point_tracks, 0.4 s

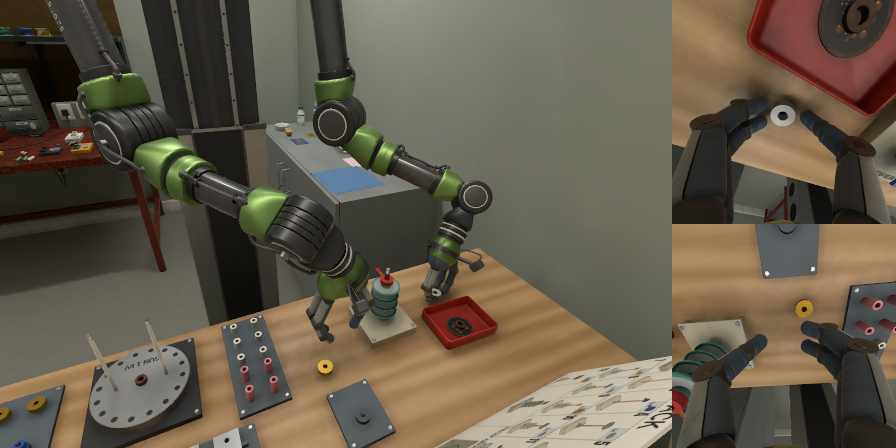R 9 186 601, -3 86 51, -90 20 -38, 37, tips 0 -28 145, 12 26 146, -12 26 146. L 242 162 802, -3 86 51, -71 34 -62, 36, tips 0 27 145, 12 -26 147, -12 -26 147. Base. Camera 561, 3 -86 -51
0: (342.2, 273.3, 0.541)
1: (353.5, 320.3, 0.612)
2: (325.5, 330.1, 0.590)
3: (0.000, -0.028, 0.145)
4: (0.012, 0.026, 0.146)
5: (-0.012, 0.026, 0.146)
10: (444.4, 249.0, 0.741)
11: (428.5, 295.1, 0.785)
12: (440.6, 284.5, 0.819)
13: (0.000, 0.027, 0.145)
14: (0.012, -0.026, 0.147)
15: (-0.012, -0.026, 0.147)
base: (0.000, 0.000, 0.000)

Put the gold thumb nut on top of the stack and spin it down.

0: (342.1, 273.0, 0.540)
1: (355.5, 319.3, 0.613)
2: (323.2, 330.6, 0.588)
3: (0.000, -0.033, 0.145)
4: (0.012, 0.031, 0.146)
5: (-0.012, 0.031, 0.146)
10: (444.2, 250.1, 0.741)
11: (429.4, 295.0, 0.789)
12: (439.3, 285.9, 0.818)
13: (0.000, 0.022, 0.145)
14: (0.012, -0.021, 0.147)
15: (-0.012, -0.020, 0.147)
